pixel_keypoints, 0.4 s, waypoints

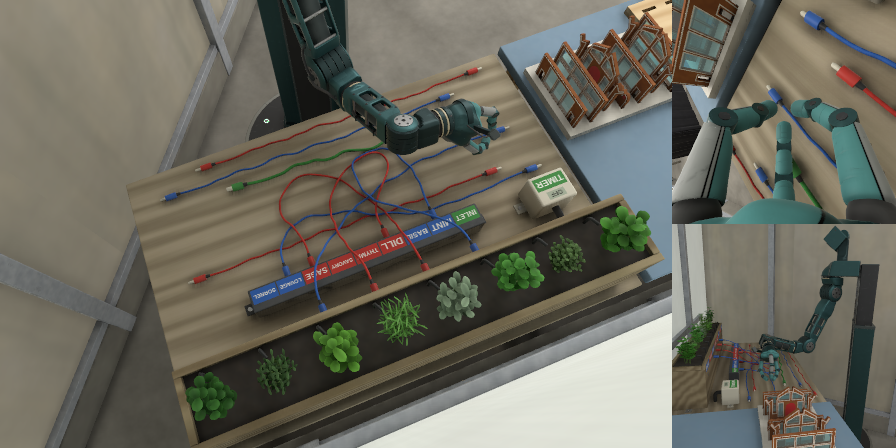R 336 -209 1134, 68 5 73, -61 57 54, 19, tips 0 -17 153, 16 9 152, -16 9 153. Base. Camera 1057, -4 -36 -93

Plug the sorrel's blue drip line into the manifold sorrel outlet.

R623349511656347508641366513t500500500i500501501m500501500 B500500500
